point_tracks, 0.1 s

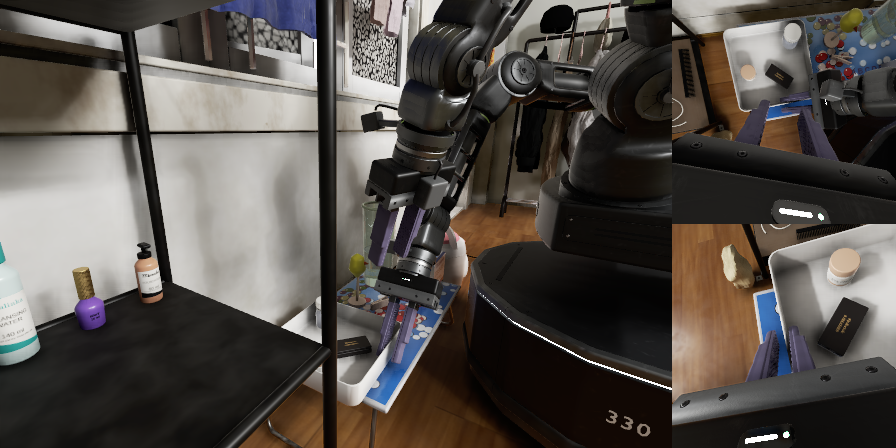R 95 227 578, -33 91 -26, -84 -16 52, 16. L 80 41 494, -15 83 54, 82 -20 54, 40. Camera 553, 0 -96 -28
0: (407.3, 286.6, 0.609)
1: (398.5, 355.8, 0.568)
2: (379.4, 348.3, 0.587)
10: (410.3, 178.1, 0.429)
11: (402.5, 245.5, 0.510)
12: (373.4, 255.1, 0.478)

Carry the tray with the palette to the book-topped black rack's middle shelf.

0: (411.5, 287.8, 0.626)
1: (402.3, 354.4, 0.576)
2: (383.1, 347.2, 0.594)
10: (401.0, 195.7, 0.450)
11: (392.3, 258.3, 0.529)
12: (366.7, 267.8, 0.498)
